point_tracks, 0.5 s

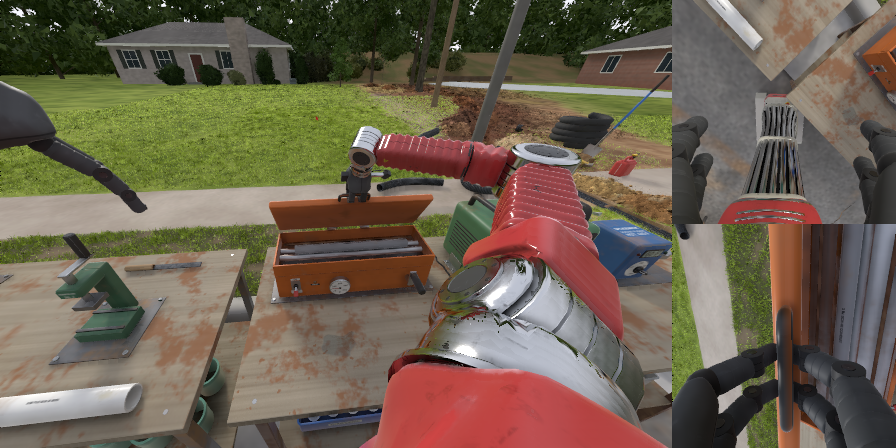R 62 -94 757, -4 38 92, 9 92 -38, 0, tips 18 -10 144, 18 2 145, -18 2 145, -18 -9 145. L -334 -2 268, 0 83 55, 63 -43 65, 126, tips 18 74 147, 18 -74 147, -18 -74 147, -18 74 147. Camera 713, 0 -83 -55
0: (358.3, 174.7, 0.646)
1: (353.0, 192.7, 0.761)
2: (353.7, 197.9, 0.753)
3: (0.018, -0.010, 0.144)
4: (0.018, 0.002, 0.145)
5: (-0.018, 0.002, 0.145)
6: (-0.018, -0.009, 0.145)
10: (-35.9, 109.5, 0.202)
11: (130.6, 199.2, 0.315)
12: (-50.4, 252.6, 0.221)
13: (0.018, 0.074, 0.147)
14: (0.018, -0.074, 0.147)
15: (-0.018, -0.074, 0.147)
16: (-0.018, 0.074, 0.147)

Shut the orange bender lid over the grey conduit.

0: (362.9, 214.0, 0.614)
1: (356.2, 225.1, 0.730)
2: (356.9, 231.2, 0.723)
3: (0.018, -0.010, 0.147)
4: (0.018, 0.007, 0.147)
5: (-0.018, 0.005, 0.147)
6: (-0.018, -0.008, 0.147)
10: (-37.3, 109.6, 0.201)
11: (130.0, 199.3, 0.315)
12: (-51.3, 252.9, 0.221)
